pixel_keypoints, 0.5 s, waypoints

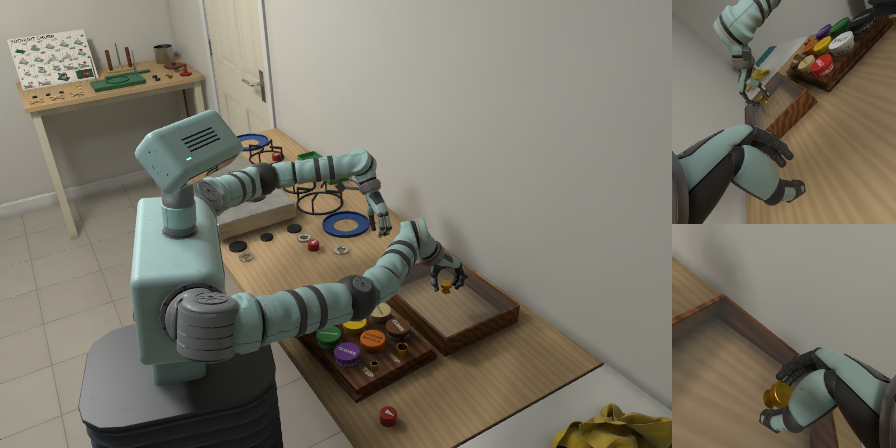R 282 158 1475, 4 86 51, 97 -16 20, 39, tips 13 13 105, 20 65 105, 5 65 105. L 123 19 1687, 4 86 51, -56 -40 73, 27, tips 13 -19 105, 20 -59 105, 5 -59 105. Base. Camera 969, -4 -86 -51

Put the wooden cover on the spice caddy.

R611532500600593501617588499t500507500i500492500m500493500 L541454500535503502547514498t500500500i500500500m500500500 B500500500
